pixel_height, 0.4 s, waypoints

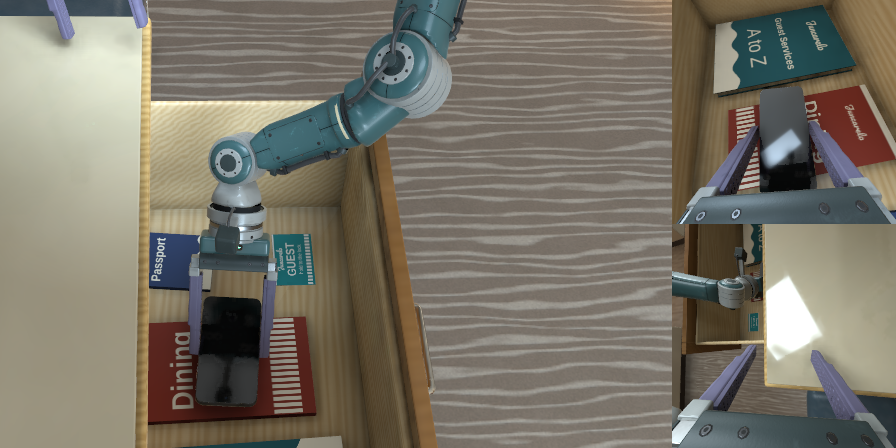R -192 892 997, 27 91 -32, -96 30 2, 80. L -25 1154 728, 0 79 -61, -100 0 0, 72. Camera 1208, 7 78 62, 100 -9 0

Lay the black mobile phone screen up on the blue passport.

R102021316 L222322075502552499490
